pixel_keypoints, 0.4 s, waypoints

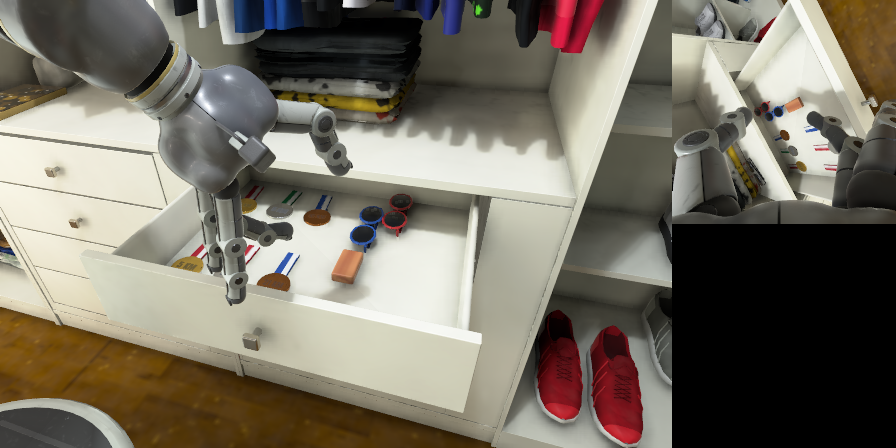R -37 -29 477, 53 45 72, -65 76 1, 74, tips 0 -55 176, 30 123 158, 0 42 178, -30 123 158. Camera 478, -2 -82 -57

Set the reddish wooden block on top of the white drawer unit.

R435360615508443593457488600t500513499i500499501m500484497r500499501
